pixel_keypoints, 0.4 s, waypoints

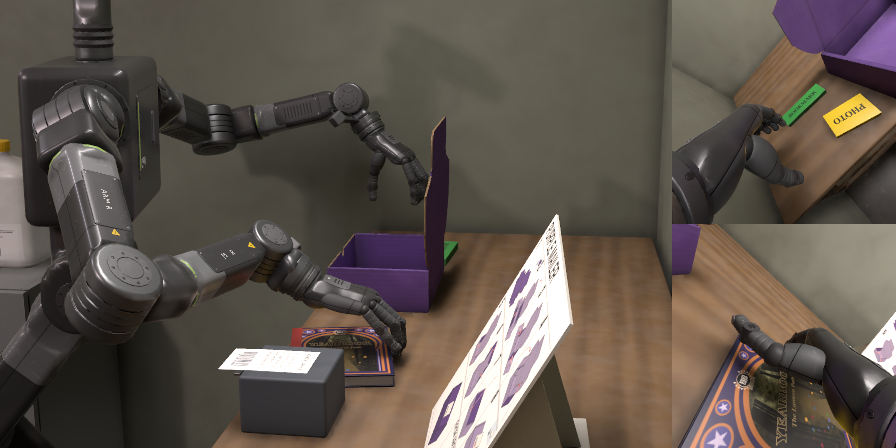R 52 191 1584, 30 94 18, 95 -27 -19, 26, tips 107 45 70, 21 85 125, 4 86 125, -11 86 121, -28 93 107. L 121 -57 2211, 2 98 22, -89 -8 46, 80, tips 15 1 124, 21 -94 126, 4 -94 125, -13 -95 121, -28 -96 107. Base. Camera 1398, -2 -97 -22

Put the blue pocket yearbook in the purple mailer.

R511579500519697500551684499t499500501i500500500m500499500r497497500l501502499 L557373500535456500582461499t500500500i500500500m500500500r500500500l500500500 B477505500
